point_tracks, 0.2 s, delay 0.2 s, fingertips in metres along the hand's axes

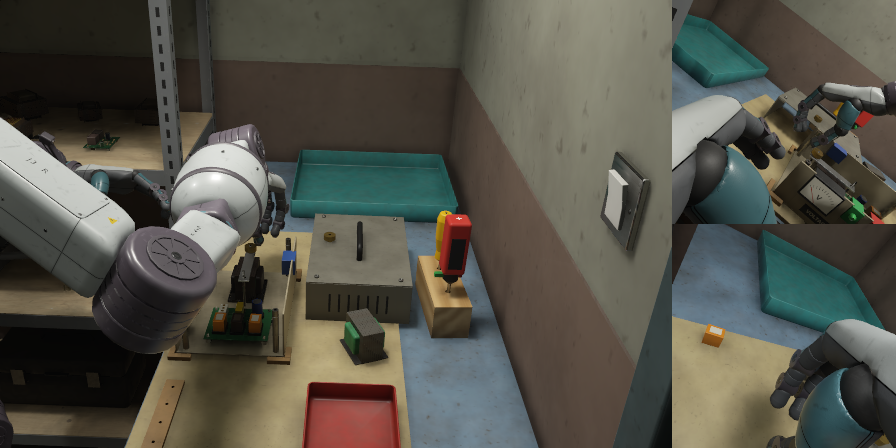R -150 17 1378, -3 89 46, 44 -40 81, 26, tips 20 36 152, 34 83 154, 9 82 154. L -412 -21 1370, 54 70 -47, -80 25 -55, 105, tips 21 5 153, 30 -121 155, 6 -121 154. Base. Camera 1549, 3 -89 -45
0: (261.5, 177.9, 1.324)
1: (256.9, 235.8, 1.360)
2: (268.5, 226.7, 1.397)
3 thumb: (0.020, 0.036, 0.152)
4 index: (0.034, 0.083, 0.154)
5 middle: (0.009, 0.082, 0.154)
10: (112.4, 174.3, 1.427)
11: (104.9, 220.4, 1.336)
12: (163.5, 205.6, 1.405)
13 thumb: (0.021, 0.005, 0.153)
14 index: (0.030, -0.121, 0.155)
15 middle: (0.006, -0.121, 0.154)
base: (0.000, 0.000, 0.000)

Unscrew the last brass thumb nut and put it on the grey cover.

0: (249.2, 179.5, 1.315)
1: (244.6, 238.0, 1.351)
2: (257.5, 228.1, 1.390)
3 thumb: (0.021, 0.033, 0.154)
5 middle: (0.009, 0.083, 0.155)
10: (112.2, 174.1, 1.426)
11: (104.7, 220.2, 1.335)
12: (163.4, 205.4, 1.404)
